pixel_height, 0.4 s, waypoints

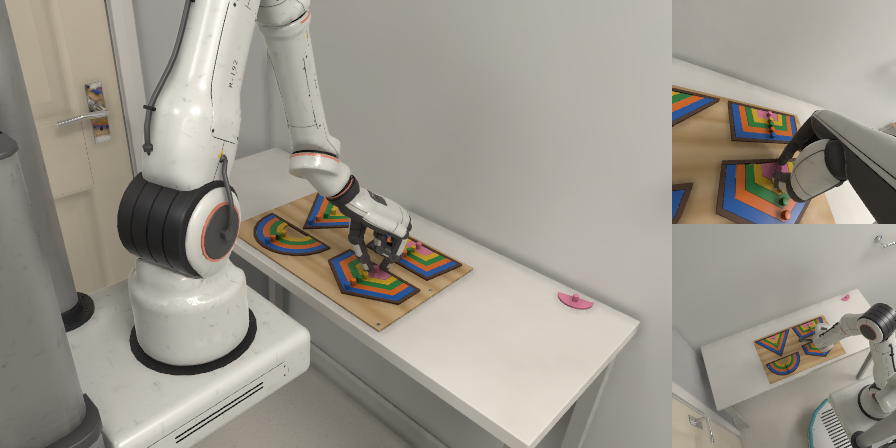R 107 656 964, 1 100 1, 98 -2 19, 3, tips 21 49 176, 22 84 178, 10 64 90, -14 60 80, -31 60 73. Base. Camera 690, 2 51 86, 100 -3 0

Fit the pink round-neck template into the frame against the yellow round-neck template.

R376259043500500500501t500498500i500501500m500496512r500497509l501497510
